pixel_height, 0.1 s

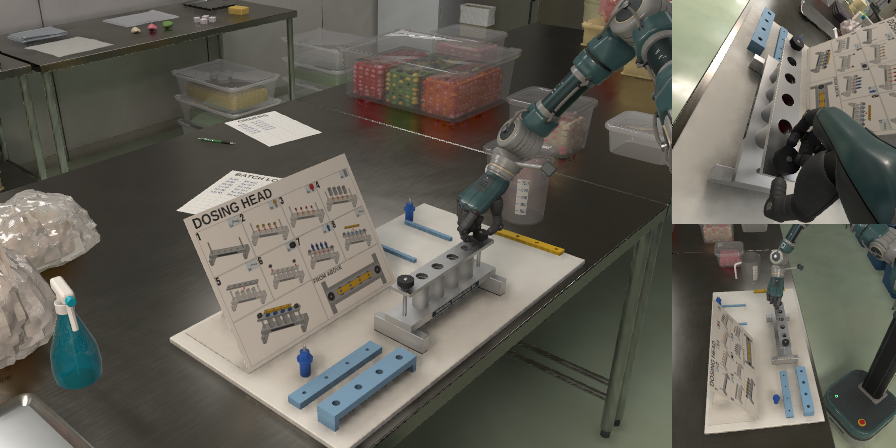R 290 735 1368, 0 100 0, -84 0 -54, 24, tips 17 20 106, 17 74 108, 6 44 75, -10 40 67, -21 39 60. Base. Camera 861, -1 45 89, 100 1 0

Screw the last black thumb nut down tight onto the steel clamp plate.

R479239126500499500501t500500500i500500500m500500500r500500500l500500500 B500500500
